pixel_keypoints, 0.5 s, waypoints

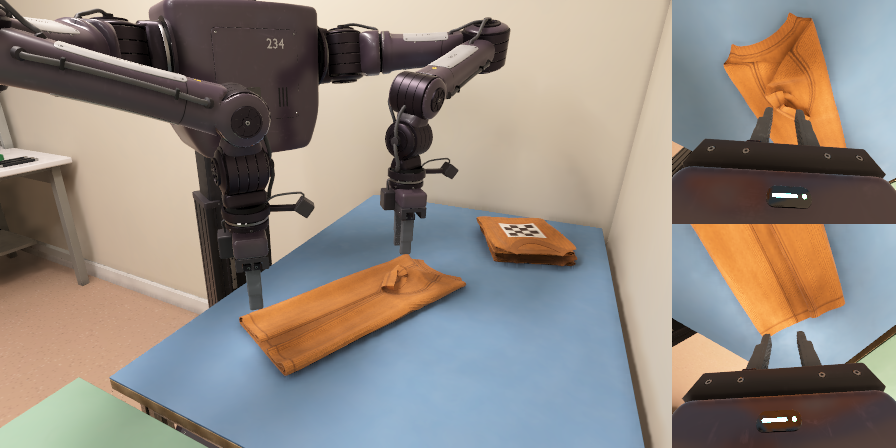R -130 112 658, 1 92 40, 25 39 -89, 36. L 131 39 813, 0 93 37, 14 37 -92, 31. Base. Camera 431, 0 -93 -37

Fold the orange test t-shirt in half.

R402510528422590533405622533 L578459484572554488575539481 B500500500
